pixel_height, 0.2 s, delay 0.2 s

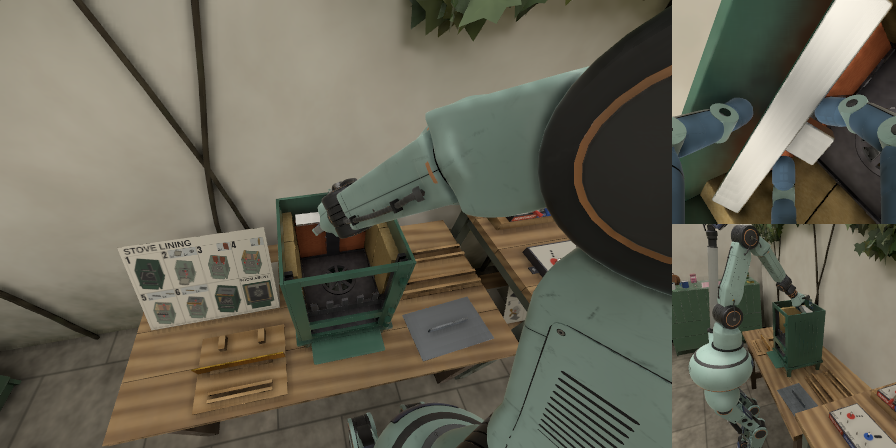R -6 490 448, -12 76 63, 14 65 -75, 50, tips 0 -33 147, 29 16 146, -28 16 147. Base. Head -10 49. Camera 875, 0 76 65, 100 0 0

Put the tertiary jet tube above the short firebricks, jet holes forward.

R332214386513500503499i500499499m499500500 E499500
